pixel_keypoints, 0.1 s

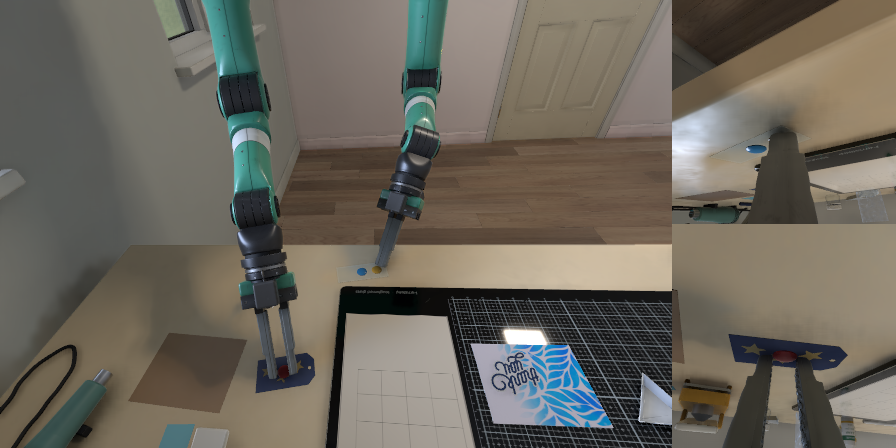R -82 217 468, 18 98 -6, 98 -18 8, 18. L 93 73 617, -30 95 3, 85 29 -45, 0. Base. Camera 473, -8 -76 -64

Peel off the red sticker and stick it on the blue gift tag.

R434594504429717503463705505 L563471505550558506541553506 B500500500
